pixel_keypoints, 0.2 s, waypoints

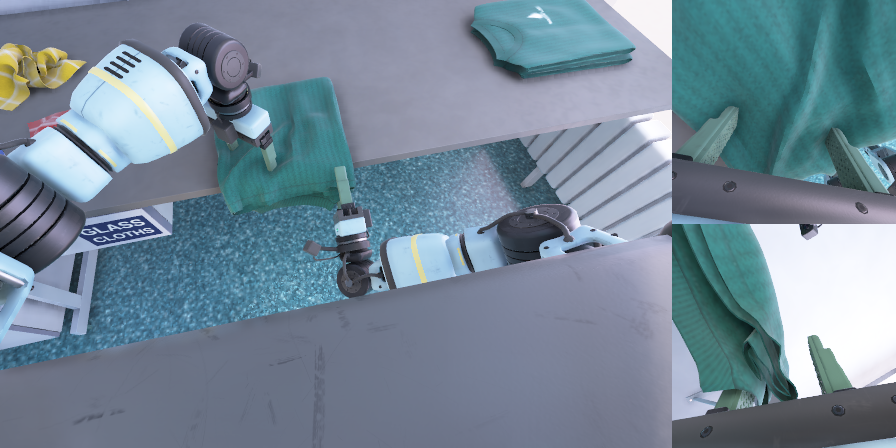R 6 -97 603, -19 -98 5, 8 -7 -99, 48. L -173 -144 610, 0 45 89, 85 47 -23, 90. Base. Head -12 63. Camera 1252, 0 -45 -89

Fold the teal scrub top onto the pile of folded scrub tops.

R513510493501430500503416500 L398324502437411501395378502
